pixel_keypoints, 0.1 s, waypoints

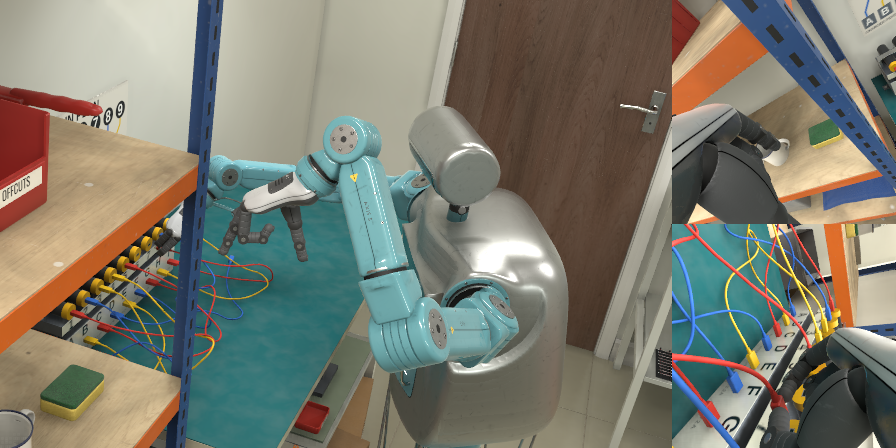R -391 58 2017, -63 61 48, -26 41 -87, 2, tips 17 34 106, 20 57 108, 7 45 63. L -108 41 1345, -14 88 46, 99 8 14, 72, tips 15 12 123, 16 -105 124, 6 -44 74. Base. Camera 1938, 14 -88 -46

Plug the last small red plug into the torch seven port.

R353484505322533499319536501t501509495i501490494m500500500 L435431500459543500395536500t500500500i500500500m500500500 B500500500
